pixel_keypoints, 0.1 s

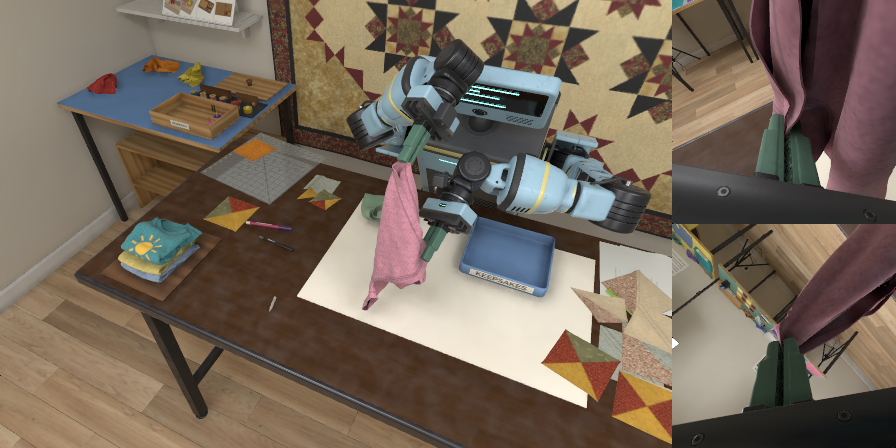R 130 -121 805, -49 86 -12, 64 45 63, 3. L 185 63 911, -51 84 -15, -52 -16 84, 3. Base. Camera 900, -1 -74 -68

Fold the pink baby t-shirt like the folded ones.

R595319504564394499569405507 L617471493587542491592545496
